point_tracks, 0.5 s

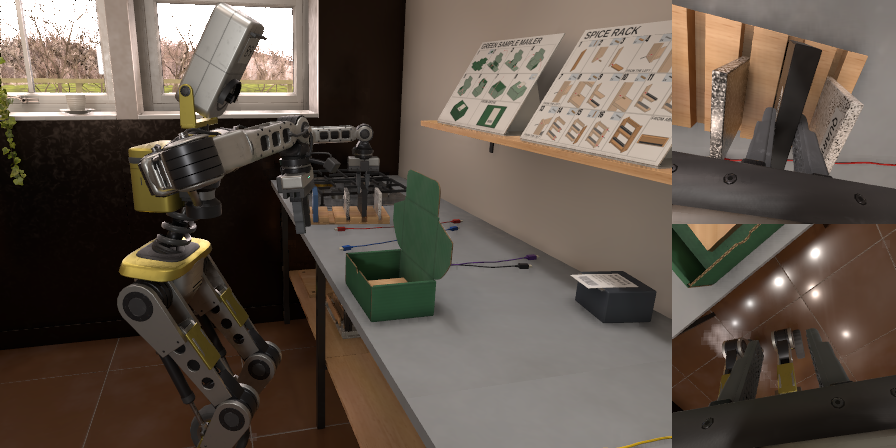R -73 2 1129, 9 96 27, -15 28 -95, 45. L 98 -126 1871, -1 96 28, 100 -1 7, 18. Base. Camera 511, 1 -96 -28
0: (296.2, 170.6, 1.097)
1: (305.4, 219.7, 1.160)
2: (299.2, 227.9, 1.098)
10: (362.5, 156.5, 1.837)
11: (366.7, 188.9, 1.872)
12: (356.6, 188.9, 1.869)
base: (0.000, 0.000, 0.000)

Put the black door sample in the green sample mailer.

0: (296.0, 170.6, 1.097)
1: (305.3, 219.7, 1.160)
2: (299.1, 228.0, 1.098)
10: (366.7, 135.7, 1.715)
11: (368.7, 170.7, 1.749)
12: (362.9, 170.8, 1.748)
